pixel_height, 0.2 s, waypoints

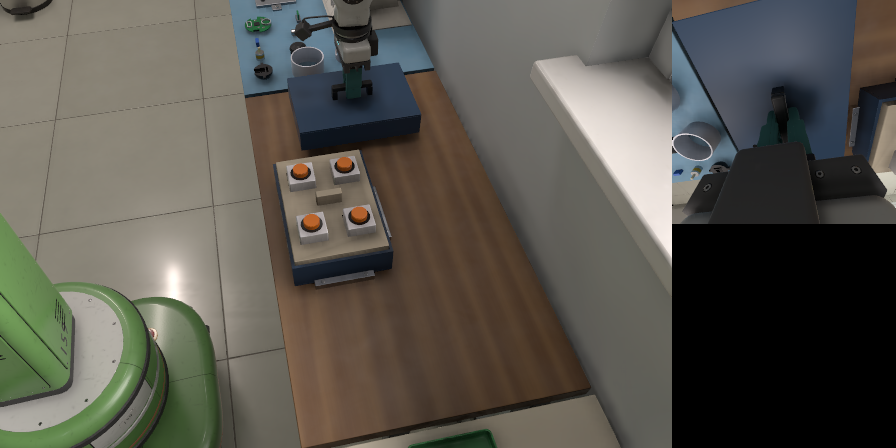R 16 742 924, 0 100 0, 19 0 -98, 14. Base. Camera 832, -2 78 62, 100 2 0

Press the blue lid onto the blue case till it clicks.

R351072127500502500486
